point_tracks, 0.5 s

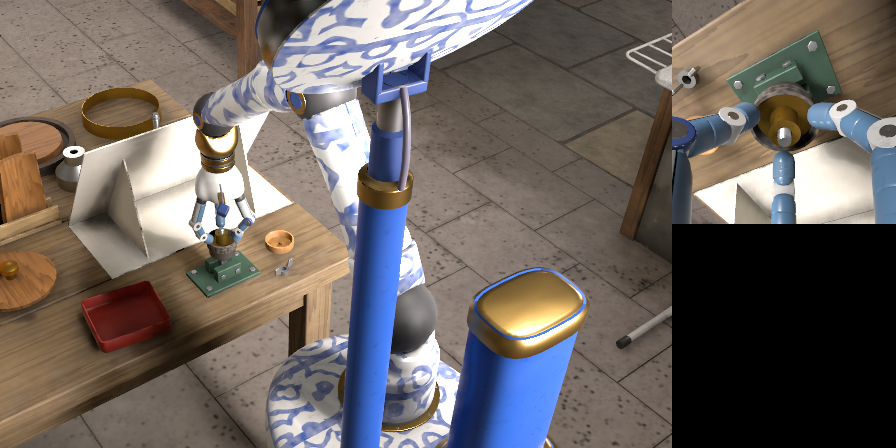R -212 12 1668, -4 78 62, -94 -24 24, 40, tips 0 -28 146, 24 14 146, -24 14 146. Base. Camera 1968, 4 -78 -62
0: (217.8, 176.8, 1.593)
1: (235.6, 233.5, 1.660)
2: (206.0, 225.8, 1.675)
3: (0.000, -0.028, 0.146)
4: (0.024, 0.014, 0.146)
5: (-0.024, 0.014, 0.146)
base: (0.000, 0.000, 0.000)

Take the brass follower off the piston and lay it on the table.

0: (217.8, 176.8, 1.593)
1: (229.8, 232.0, 1.663)
2: (211.6, 227.3, 1.672)
3: (0.000, -0.015, 0.145)
4: (0.012, 0.006, 0.144)
5: (-0.012, 0.007, 0.144)
